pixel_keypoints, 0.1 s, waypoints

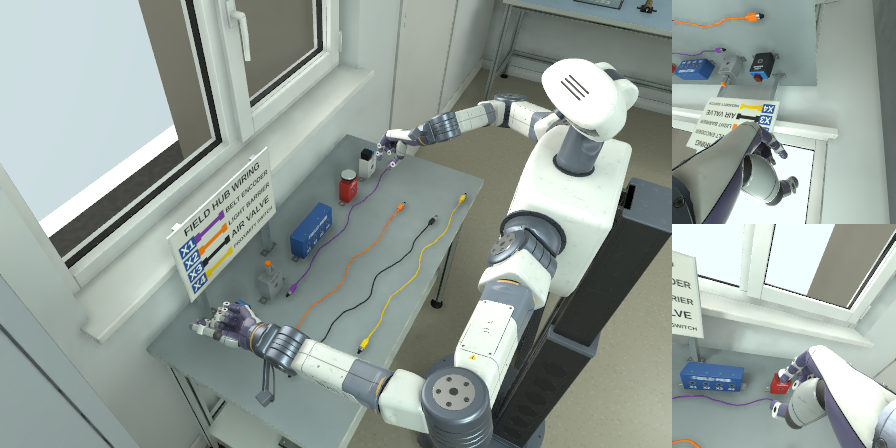R 147 -188 1452, -37 71 59, -62 -67 41, 16, tips 15 25 125, 15 69 125, 6 43 74, -10 40 66, -22 39 59. L -280 207 993, -98 -21 0, 0 -2 -100, 16, tips 15 -25 124, 15 -69 125, 6 -44 74, -10 -40 66, -21 -39 59. Base. Camera 1201, 0 -69 -72

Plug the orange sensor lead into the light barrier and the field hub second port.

R566358504552411508546403505t500500500i500500500m500500500r500500500l500500500 L420666511361654510365648503t500500500i501501500m500500499r500500500l499500500 B500500500
